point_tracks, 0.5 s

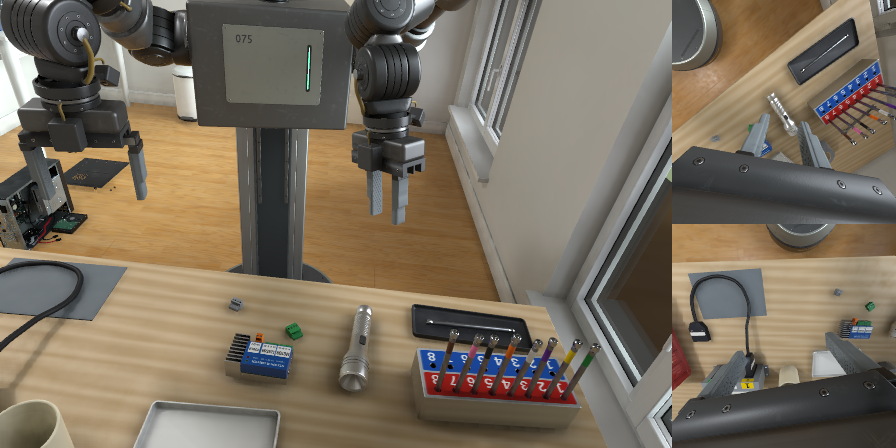R -333 -48 611, -8 82 56, 99 -1 15, 110. L 80 -20 696, 5 91 41, 61 30 -73, 40. Camera 589, 8 -82 -56
0: (71.8, 103.8, 0.543)
1: (42.6, 188.2, 0.601)
2: (143.5, 188.8, 0.620)
10: (385.9, 134.5, 0.646)
11: (399.5, 215.7, 0.674)
12: (372.8, 205.0, 0.718)

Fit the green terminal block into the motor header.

0: (71.5, 103.8, 0.543)
1: (42.4, 188.2, 0.601)
2: (143.2, 188.7, 0.621)
10: (323.1, 180.5, 0.688)
11: (331.0, 259.1, 0.695)
12: (336.0, 245.5, 0.751)
